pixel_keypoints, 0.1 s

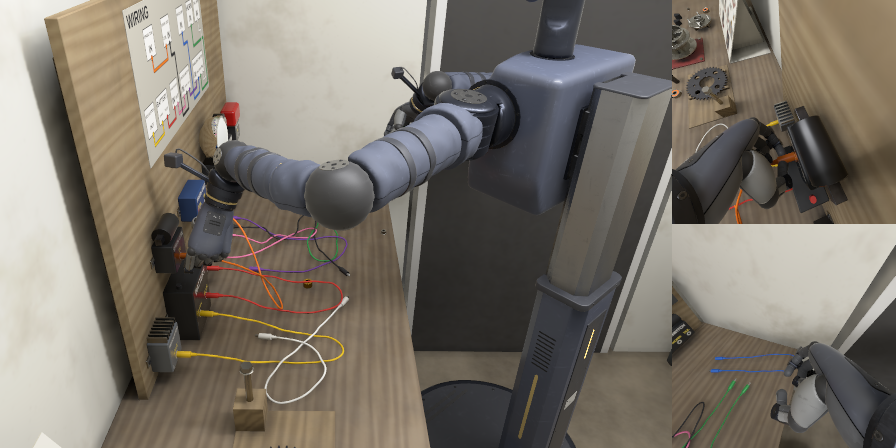R 139 -237 1519, -53 80 29, -1 -35 94, 11, tips 17 29 107, 17 66 108, 7 43 74, -10 40 66, -22 39 60. L -284 67 1048, -45 51 73, 0 -82 57, 0, tips 15 -36 105, 18 -57 108, 7 -45 62, -10 -43 56, -22 -42 51. Base. Camera 781, 1 -86 -51

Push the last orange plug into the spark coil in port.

R571318500548375503547372498t500500500i500500500m500500500r500500499l500500499 L366503501349543501348556501t506482489i504519486m500500500r500500500l501501500 B500500500
